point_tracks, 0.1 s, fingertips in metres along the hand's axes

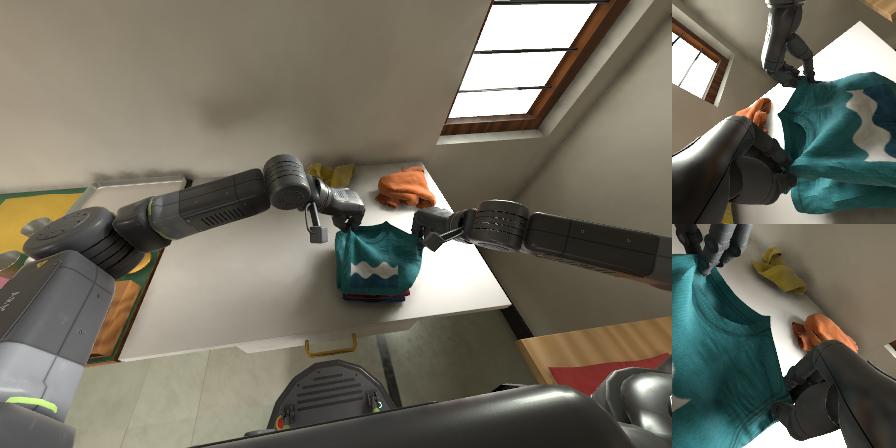R 209 44 574, -3 60 80, -33 -76 56, 0, tips 14 38 123, 22 50 126, 3 48 126, -13 47 122, -28 49 110. L 28 10 550, 4 53 85, -93 34 -16, 0, tips 15 -43 124, 22 -56 127, 4 -50 127, -13 -47 122, -28 -49 109. Base. Head -8 48. Camera 1377, 0 -64 -77
0: (434.6, 210.1, 0.478)
1: (418.7, 243.4, 0.569)
2: (414.6, 237.1, 0.580)
3 thumb: (0.014, 0.038, 0.123)
4 index: (0.022, 0.050, 0.126)
5 middle: (0.003, 0.048, 0.126)
6 ring: (-0.013, 0.047, 0.122)
7 little: (-0.028, 0.049, 0.110)
10: (346.6, 196.5, 0.448)
11: (342.8, 228.5, 0.548)
12: (350.3, 225.7, 0.551)
13 thumb: (0.015, -0.043, 0.124)
14 index: (0.022, -0.056, 0.127)
15 middle: (0.004, -0.050, 0.127)
16 ring: (-0.013, -0.047, 0.122)
17 little: (-0.028, -0.049, 0.109)
base: (0.000, 0.000, 0.000)
head: (-0.140, 0.837)

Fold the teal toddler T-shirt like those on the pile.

0: (444.0, 203.0, 0.451)
1: (423.7, 236.8, 0.546)
2: (418.6, 230.4, 0.555)
3 thumb: (0.021, 0.076, 0.102)
4 index: (0.018, 0.024, 0.112)
5 middle: (0.006, 0.034, 0.118)
10: (347.8, 190.9, 0.419)
11: (343.2, 223.2, 0.523)
12: (351.0, 220.0, 0.526)
13 thumb: (0.021, -0.085, 0.098)
14 index: (0.019, -0.027, 0.113)
15 middle: (0.005, -0.034, 0.118)
16 ring: (-0.013, -0.048, 0.122)
